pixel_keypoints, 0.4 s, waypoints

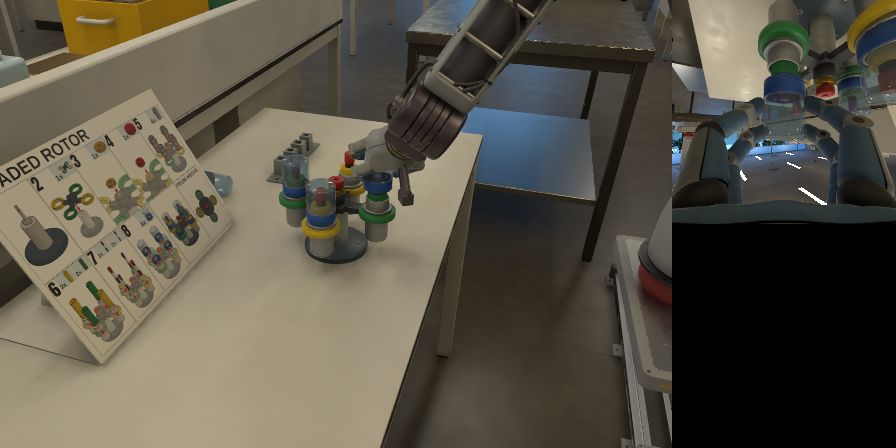R 74 -103 960, -16 11 98, -98 12 -17, 40, tips 18 -27 147, 18 28 146, -18 27 146, -18 -27 146. Base. Camera 601, 0 -85 -52

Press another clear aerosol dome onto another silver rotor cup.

R561402514555423511530428513t500517495i500474491m500475492r500524492 B500500500
